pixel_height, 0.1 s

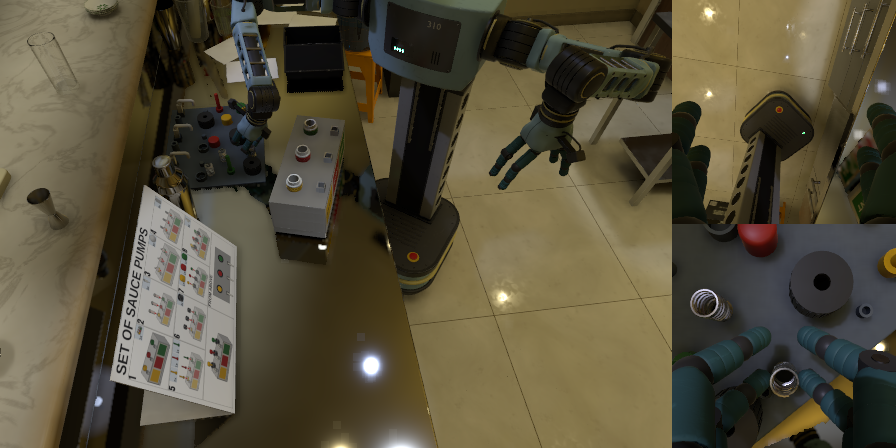R -269 949 1021, -37 90 23, 52 0 85, 17, tips 18 -16 131, 19 17 131, -19 18 131, -19 -18 131. L 381 662 634, 0 100 0, -96 0 -27, 112, tips 19 66 131, 19 -66 131, -19 -66 131, -19 66 131. Base. Camera 1000, 0 80 60, 100 0 0

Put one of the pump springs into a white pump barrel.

R245142051500500500493t500503498i500493497m500493497r500508497 L529169337 B500500500
